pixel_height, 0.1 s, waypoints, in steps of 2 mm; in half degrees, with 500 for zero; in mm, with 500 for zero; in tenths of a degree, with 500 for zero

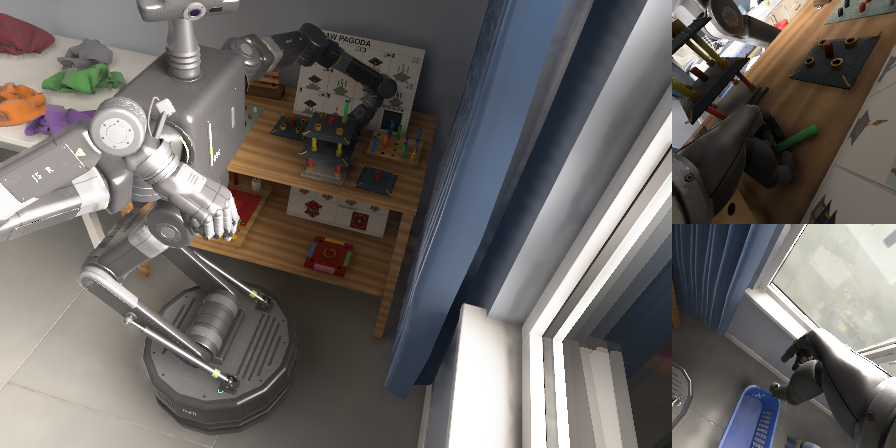R -159 597 572, 0 100 -1, 99 -1 -16, 23, tips 15 20 125, 15 73 125, 7 44 74, -10 40 66, -22 39 59. L 121 1002 1452, -10 99 11, 73 0 68, 12, tips 18 -27 106, 18 -66 108, 7 -43 74, -10 -40 66, -21 -39 60. Base. Camera 1757, 6 70 71, 100 -8 0

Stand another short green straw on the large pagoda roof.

R210231580501499500500t500499499i500500500m500500500r500500500l500500500 L346138377499500499498t500498500i500503500m500500500r500500501l500500500 B500500500
